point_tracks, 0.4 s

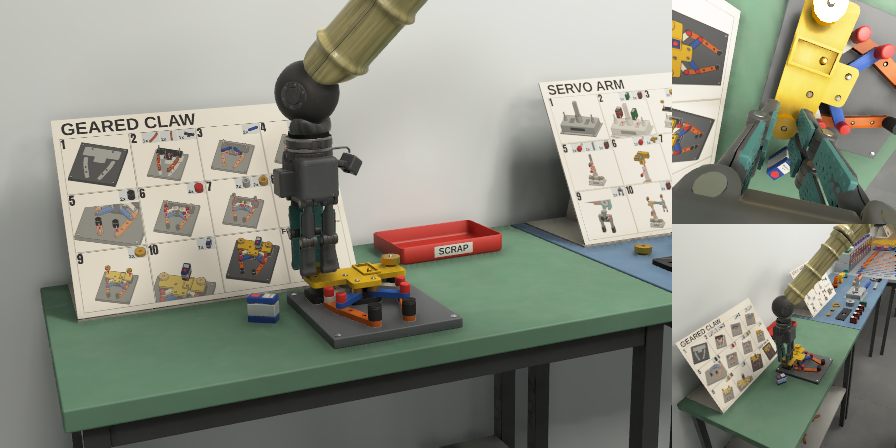R -31 48 1292, 3 97 24, 36 21 -91, 23. Base. Camera 1188, -4 -97 -24
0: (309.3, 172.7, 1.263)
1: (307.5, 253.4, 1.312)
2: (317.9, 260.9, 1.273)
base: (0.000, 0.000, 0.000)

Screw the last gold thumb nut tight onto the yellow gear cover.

0: (309.2, 173.7, 1.264)
1: (311.9, 255.9, 1.303)
2: (313.1, 260.0, 1.283)
